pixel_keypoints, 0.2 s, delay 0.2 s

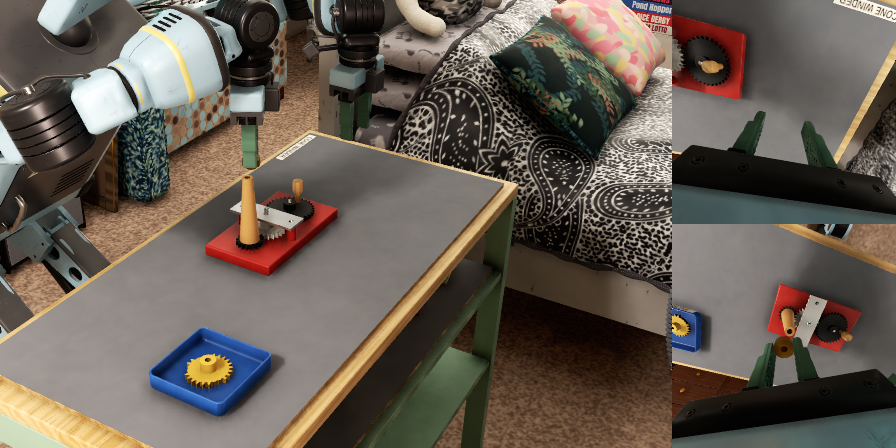R -129 -105 1356, -2 86 50, -2 -51 86, 25. L 34 -172 1583, -3 86 51, 50 -43 75, 51. Base. Camera 1592, 2 -86 -50

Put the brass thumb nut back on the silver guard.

R427306551430415558427407541 L521258500527344500508365500 B500500500
